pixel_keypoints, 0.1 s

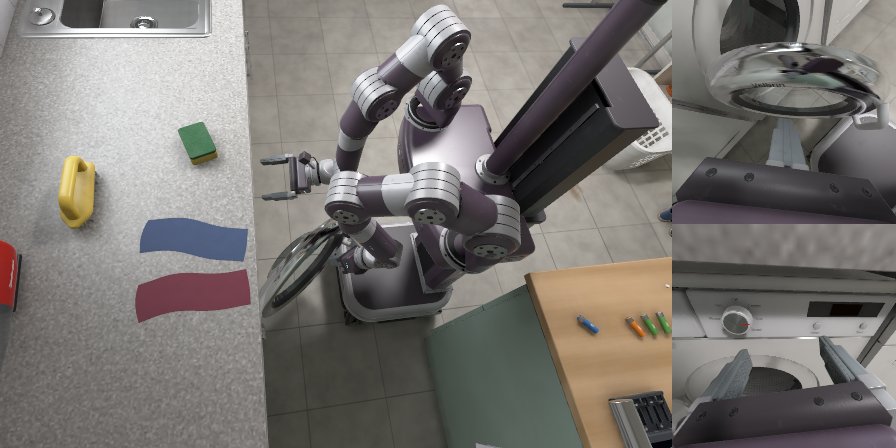R -197 -125 1075, -99 10 12, -8 -98 19, 94. L -6 110 1143, -63 16 76, 65 -42 63, 0. Camera 1717, 11 -42 -90

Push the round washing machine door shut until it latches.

R474403501436440520435384517 L526534523502536523498540523
